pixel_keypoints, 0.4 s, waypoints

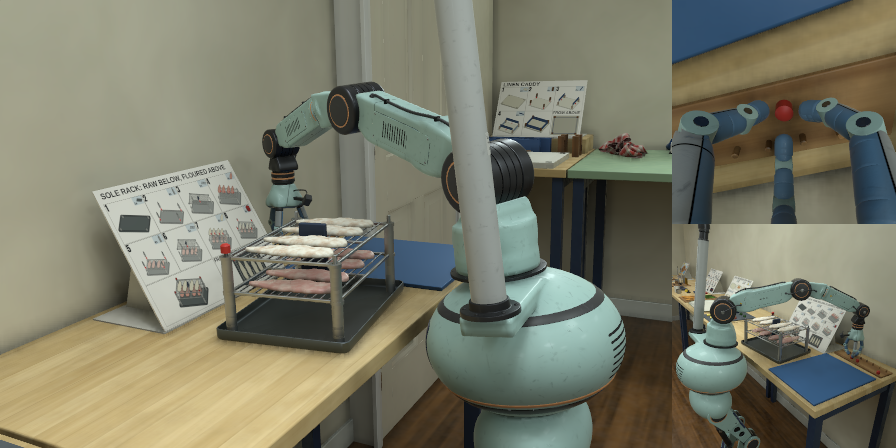R -128 41 1850, 4 98 22, -97 9 -23, 31, tips 0 -24 146, 21 12 146, -20 12 146. Base. Camera 495, -4 -97 -23

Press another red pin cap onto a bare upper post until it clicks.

R447462502457529501444531503t500505498i494496498m506496498 B500500500
